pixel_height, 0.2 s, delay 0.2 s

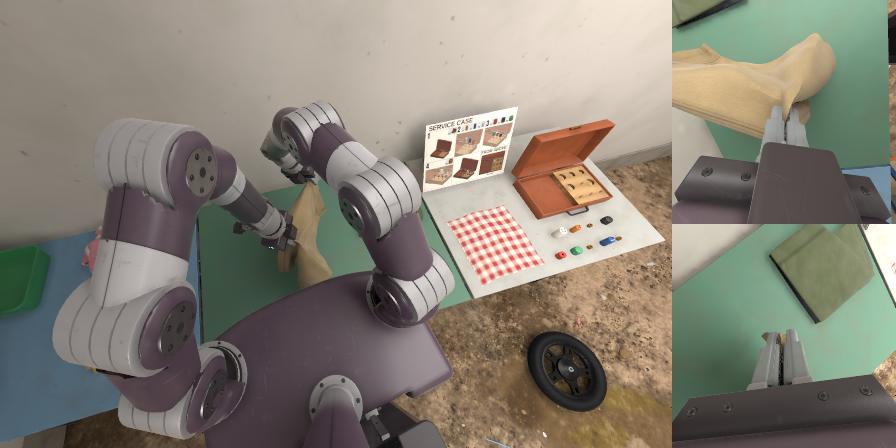R -79 719 540, 34 92 21, 93 -30 -21, 8. L -132 696 309, 17 98 14, -18 17 -97, 7. Base. Camera 1024, 0 89 46, 100 0 0

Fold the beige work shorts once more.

R311179305500500500499 L288239327500500500499 B500500500
